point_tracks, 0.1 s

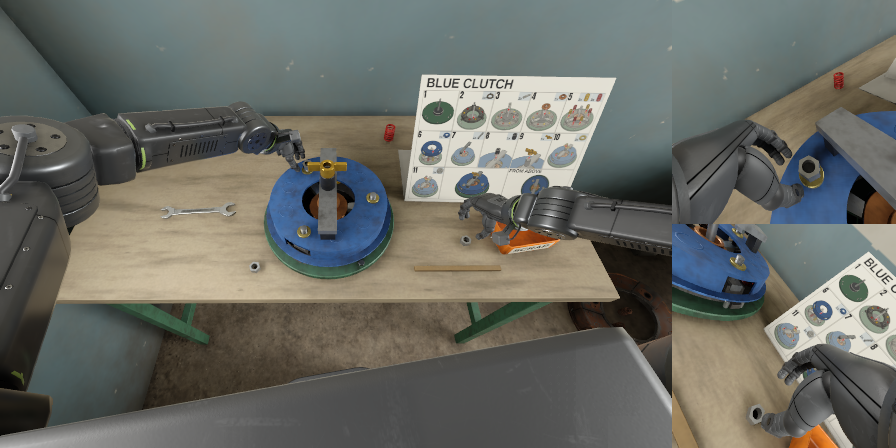R 309 3 658, 0 52 85, -34 -80 49, 43, tips 12 11 104, 20 67 105, 6 67 106, -8 34 56, -18 33 50. L -93 -154 714, 31 57 76, -5 81 -58, 32, tips 13 -17 104, 20 -61 106, 5 -61 105, -8 -33 56, -18 -33 50. Base. Camera 1454, 0 -53 -85
0: (496.0, 191.5, 0.556)
1: (479.4, 235.7, 0.643)
2: (463.3, 213.2, 0.674)
3: (0.012, 0.011, 0.104)
4: (0.020, 0.067, 0.105)
5: (0.006, 0.067, 0.106)
6: (-0.008, 0.034, 0.056)
7: (-0.018, 0.033, 0.050)
10: (274.5, 119.3, 0.622)
11: (296.0, 167.7, 0.699)
12: (298.6, 153.4, 0.729)
13: (0.013, -0.017, 0.104)
14: (0.020, -0.061, 0.106)
15: (0.005, -0.061, 0.105)
16: (-0.008, -0.033, 0.056)
17: (-0.018, -0.033, 0.050)
base: (0.000, 0.000, 0.000)

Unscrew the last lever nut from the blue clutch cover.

0: (497.0, 191.7, 0.558)
1: (480.2, 235.8, 0.644)
2: (464.1, 213.4, 0.676)
3: (0.013, 0.010, 0.104)
5: (0.006, 0.068, 0.106)
7: (-0.018, 0.033, 0.049)
10: (294.7, 119.2, 0.618)
11: (310.9, 168.0, 0.698)
12: (312.8, 153.2, 0.727)
13: (0.012, -0.017, 0.104)
14: (0.020, -0.060, 0.106)
15: (0.005, -0.062, 0.105)
17: (-0.018, -0.033, 0.049)
